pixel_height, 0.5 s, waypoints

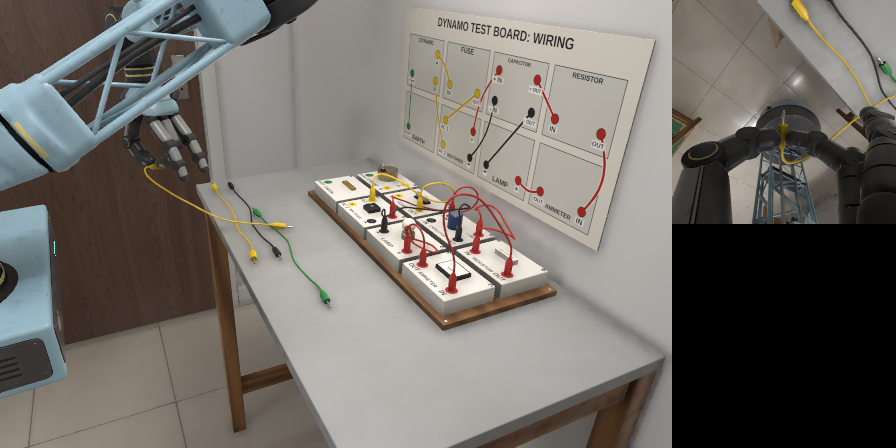R -385 391 1039, 4 100 -9, 90 -8 -42, 4, tips 0 -16 159, 30 101 174, 0 11 161, -30 97 175. Camera 503, 0 46 89, 100 0 0

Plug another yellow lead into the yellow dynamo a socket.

R207163111486550512496t500510494i500495502m500484490r500498501
